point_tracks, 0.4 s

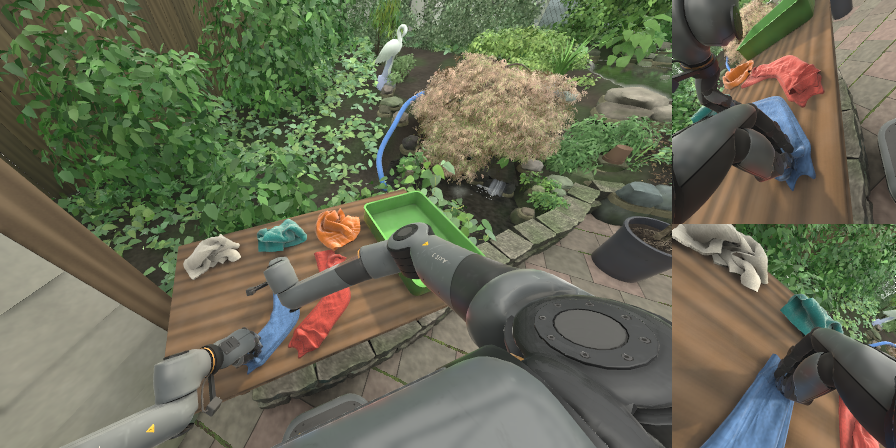R -197 200 799, 0 68 73, -33 -69 65, 0, tips 17 45 121, 24 55 124, 6 55 124, -13 53 121. L -241 373 637, -1 68 74, -59 59 -55, 0, tips 17 -43 121, 24 -57 124, 6 -55 123, -13 -53 121. Base. Camera 747, 0 -68 -73
0: (272.9, 260.2, 0.712)
1: (280.2, 281.5, 0.793)
2: (279.3, 276.7, 0.806)
3: (0.017, 0.045, 0.121)
4: (0.024, 0.055, 0.124)
5: (0.006, 0.055, 0.124)
6: (-0.013, 0.053, 0.121)
10: (237.1, 342.3, 0.549)
11: (247.5, 357.5, 0.632)
12: (253.1, 351.1, 0.643)
13: (0.017, -0.043, 0.121)
14: (0.024, -0.057, 0.124)
15: (0.006, -0.055, 0.123)
16: (-0.013, -0.053, 0.121)
base: (0.000, 0.000, 0.000)

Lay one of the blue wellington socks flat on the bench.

0: (272.4, 258.6, 0.716)
1: (280.2, 281.9, 0.792)
2: (278.4, 273.4, 0.815)
3: (0.017, 0.029, 0.124)
4: (0.025, 0.065, 0.124)
5: (0.006, 0.066, 0.125)
6: (-0.015, 0.066, 0.121)
10: (234.8, 344.8, 0.545)
11: (243.0, 362.7, 0.623)
12: (253.7, 350.5, 0.643)
13: (0.017, -0.028, 0.124)
14: (0.026, -0.066, 0.124)
15: (0.006, -0.065, 0.124)
16: (-0.015, -0.066, 0.121)
